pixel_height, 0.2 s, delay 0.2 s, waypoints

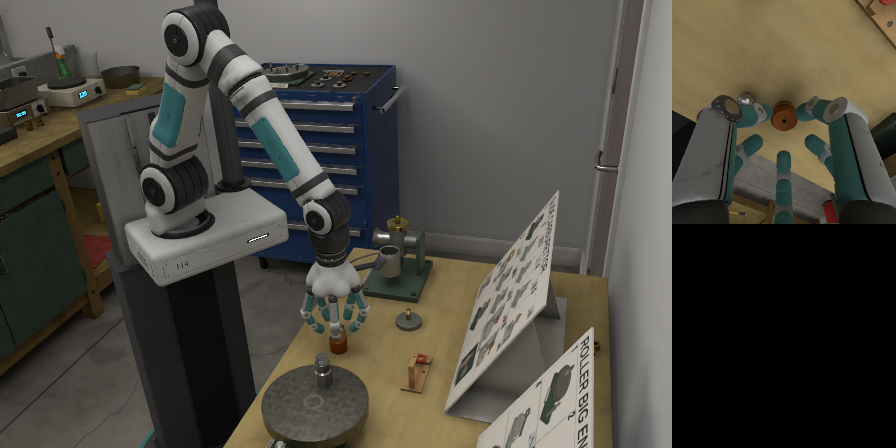R -51 762 1030, 0 100 0, -61 0 -79, 52, tips 0 -34 147, 32 -10 146, 20 27 147, -20 27 146, -32 -11 146. Base. Camera 831, -3 46 89, 100 7 0

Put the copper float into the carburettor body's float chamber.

R336325060500500500499t500500500i500500500m500500500r500500500l500500500 B500500500
